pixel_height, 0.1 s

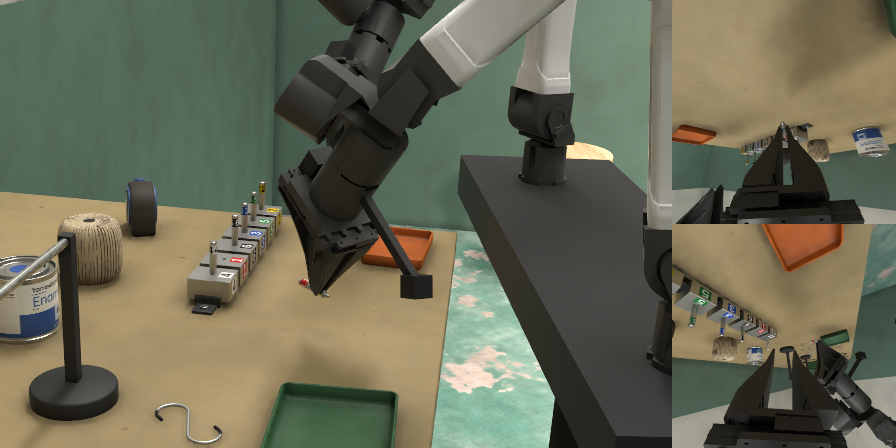R 24 322 1199, -36 71 -61, 73 -19 -65, 24. L 1 393 964, -38 80 47, -75 3 -66, 6. Camera 461, 1 32 95, 100 -4 0

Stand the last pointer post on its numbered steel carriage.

R340161139485512489500 L322246097511517507494
